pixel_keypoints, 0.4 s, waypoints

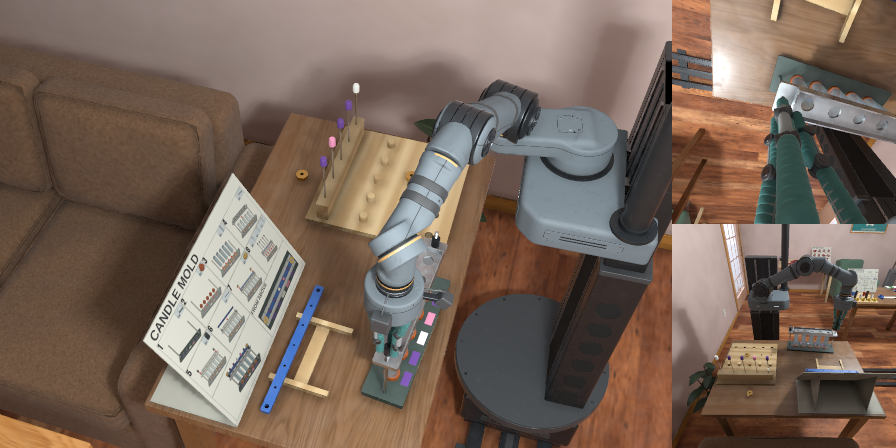R 98 224 1478, 0 64 77, -61 -60 51, 16. Base. Camera 1498, -1 -62 -78

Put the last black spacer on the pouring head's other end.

R555630506556691507546675504 B500500500
